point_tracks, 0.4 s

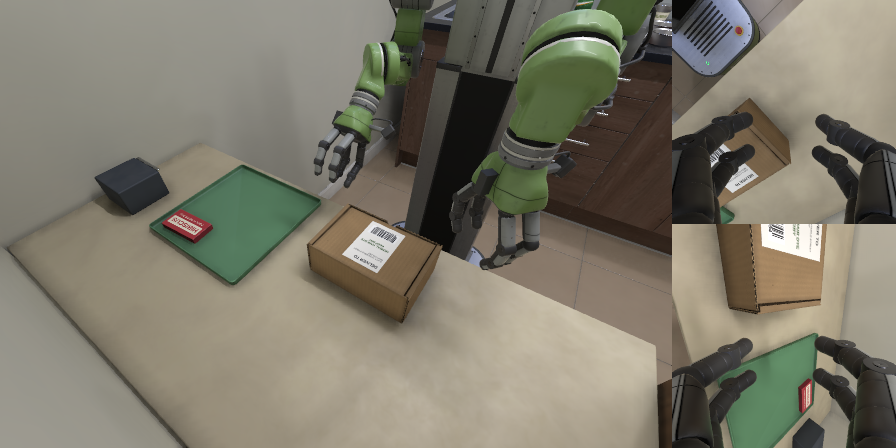R -4 -105 673, -39 92 10, -41 -8 -91, 60, tips 18 -38 146, 18 38 147, -18 38 147, -18 -38 146. L 228 26 481, -1 72 69, 26 67 -70, 60, tips 18 38 147, 18 -38 147, -18 -38 147, -18 38 147. Base. Camera 542, -2 -70 -71
0: (354.9, 122.6, 0.661)
1: (340.4, 178.6, 0.709)
2: (325.2, 170.6, 0.637)
3: (0.018, -0.038, 0.146)
4: (0.018, 0.038, 0.147)
5: (-0.018, 0.038, 0.147)
6: (-0.018, -0.038, 0.146)
10: (512.0, 175.7, 0.398)
11: (497.3, 258.9, 0.453)
12: (466.7, 222.4, 0.509)
13: (0.018, 0.038, 0.147)
14: (0.018, -0.038, 0.147)
15: (-0.018, -0.038, 0.147)
16: (-0.018, 0.038, 0.147)
base: (0.000, 0.000, 0.000)

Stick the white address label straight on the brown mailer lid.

0: (354.8, 122.8, 0.661)
1: (340.3, 178.8, 0.710)
2: (325.0, 170.8, 0.637)
3: (0.018, -0.038, 0.147)
10: (515.4, 175.8, 0.395)
11: (500.8, 259.3, 0.450)
12: (469.7, 222.9, 0.506)
13: (0.018, 0.039, 0.147)
16: (-0.018, 0.039, 0.147)
